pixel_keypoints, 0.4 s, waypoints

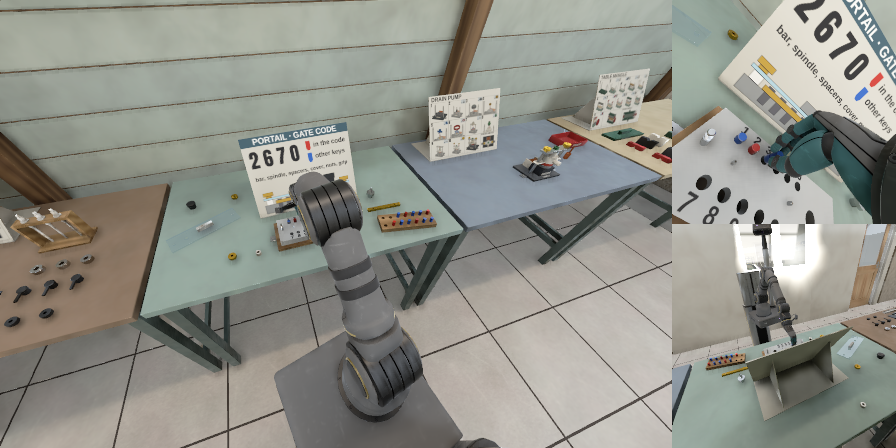R -130 -38 871, 0 67 74, -22 -72 65, 5, tips 13 29 105, 20 46 105, 6 49 106. Base. Camera 688, 0 -68 -74

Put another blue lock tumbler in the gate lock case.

R461452520464491523465487515t500504499i499500499m500497498
